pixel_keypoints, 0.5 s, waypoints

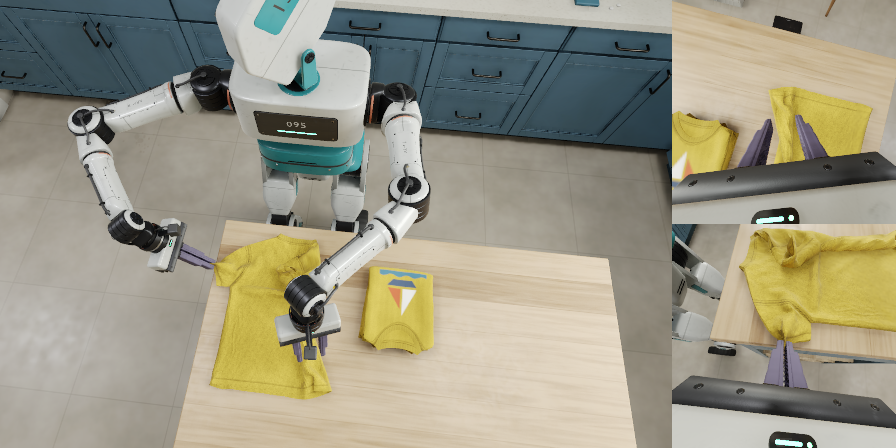R -351 110 1179, 50 40 77, -14 91 -38, 4. L -59 297 988, -1 64 77, -96 20 -17, 43. Base. Camera 1155, 0 -40 -92

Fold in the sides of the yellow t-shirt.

R339535500374554499372562501 L486691503470729500500729491 B500500500
